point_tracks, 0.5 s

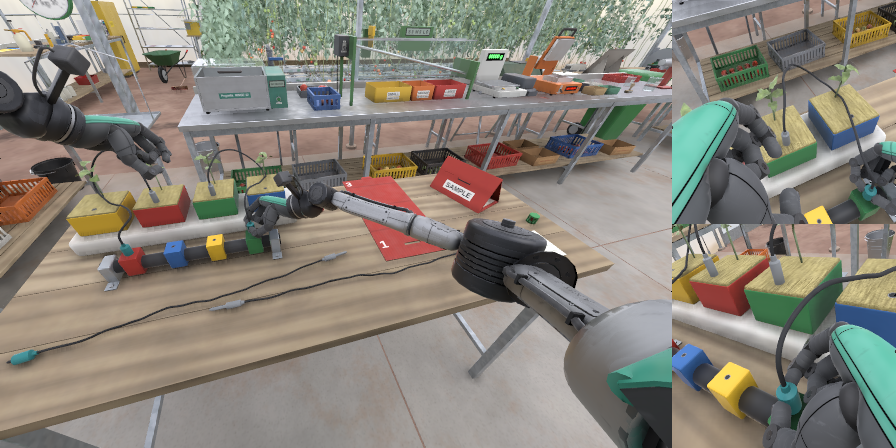R -217 17 622, -68 73 11, -52 -58 62, 4, tips 18 33 106, 18 60 107, 7 45 63, -10 43 56, -22 42 51. L -327 -107 489, 48 61 63, 18 63 -75, 17, tips 17 -24 106, 17 -69 108, 6 -43 74, -10 -40 66, -21 -39 59. Base. Head -16 35. Camera 1350, 2 -77 -64
0: (278.7, 193.7, 0.609)
1: (248.3, 232.8, 0.615)
2: (245.2, 226.9, 0.630)
3: (0.018, 0.033, 0.106)
4: (0.018, 0.060, 0.107)
5: (0.007, 0.045, 0.063)
6: (-0.010, 0.043, 0.056)
7: (-0.022, 0.042, 0.051)
10: (100.1, 112.9, 0.414)
11: (162.7, 172.6, 0.475)
12: (168.9, 163.5, 0.503)
13: (0.017, -0.024, 0.106)
14: (0.017, -0.069, 0.108)
15: (0.006, -0.043, 0.074)
16: (-0.010, -0.040, 0.066)
17: (-0.021, -0.039, 0.059)
base: (0.000, 0.000, 0.000)
head: (-0.283, 0.612)

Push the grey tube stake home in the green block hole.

0: (279.0, 197.9, 0.615)
1: (248.7, 236.0, 0.622)
2: (246.2, 231.1, 0.634)
3: (0.019, 0.050, 0.096)
4: (0.022, 0.041, 0.094)
6: (-0.010, 0.044, 0.055)
7: (-0.021, 0.042, 0.051)
10: (100.6, 113.0, 0.414)
11: (163.1, 172.6, 0.476)
12: (169.3, 163.6, 0.504)
14: (0.017, -0.069, 0.107)
15: (0.006, -0.044, 0.074)
16: (-0.010, -0.040, 0.065)
17: (-0.021, -0.039, 0.060)
